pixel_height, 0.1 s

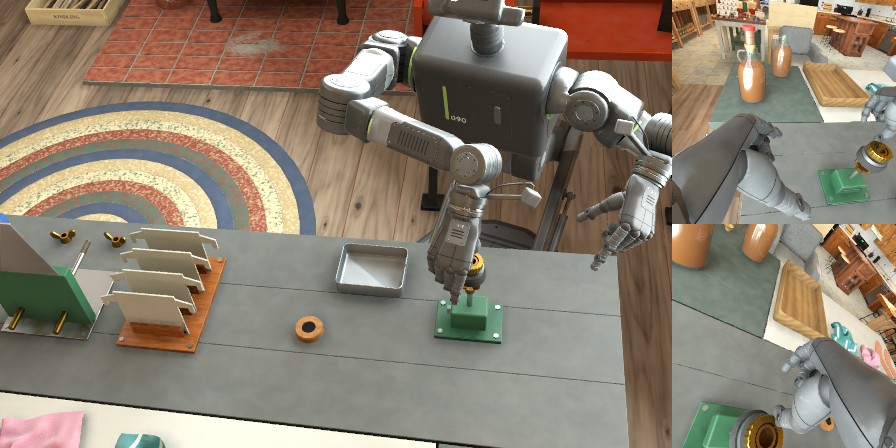R 106 1133 865, 0 100 1, -43 1 -90, 28, tips 6 19 123, 15 80 126, 6 43 74, -10 40 66, -21 39 60. L 335 1097 917, -67 74 -1, -1 0 100, 67, tips 15 9 124, 15 -101 125, 6 -44 75, -10 -40 66, -21 -39 60. Camera 1329, -8 74 67, 99 10 0

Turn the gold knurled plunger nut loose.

R474276196500510500499t509500501i500500500m500500500r500500500l500500500 L591239232500500500501t500500500i500498500m500501501r500500500l500500501
